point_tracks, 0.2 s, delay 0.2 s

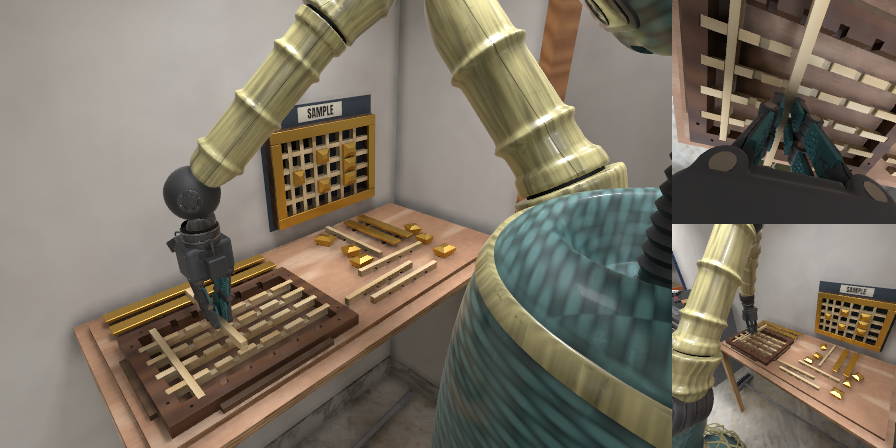R -218 161 734, 4 91 41, 74 -30 60, 11. Camera 533, -3 -91 -41
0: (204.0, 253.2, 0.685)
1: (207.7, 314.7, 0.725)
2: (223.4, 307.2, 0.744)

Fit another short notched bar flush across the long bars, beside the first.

0: (183.0, 274.0, 0.654)
1: (190.2, 335.9, 0.697)
2: (201.4, 330.5, 0.709)
